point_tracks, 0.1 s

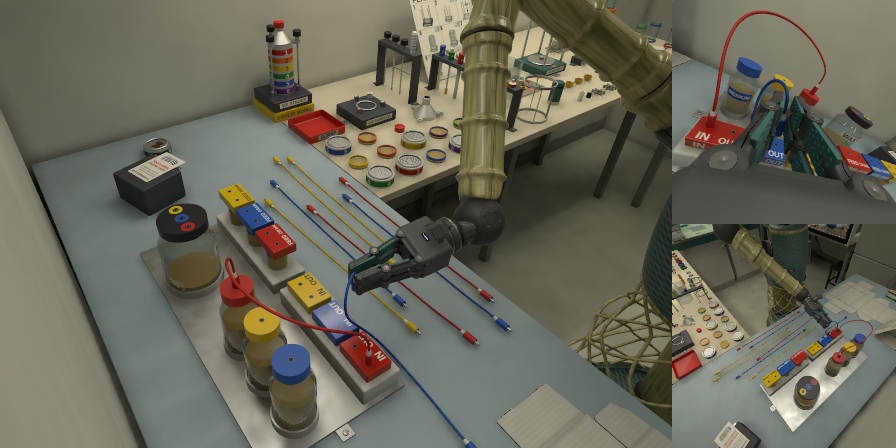R 42 83 809, -89 38 -25, -46 -71 54, 11. Camera 737, 1 -78 -63
0: (423.9, 245.2, 0.839)
1: (365.8, 282.2, 0.800)
2: (356.3, 267.4, 0.817)

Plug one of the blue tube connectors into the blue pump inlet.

0: (412.7, 253.4, 0.853)
1: (357.4, 286.6, 0.800)
2: (350.4, 278.4, 0.813)
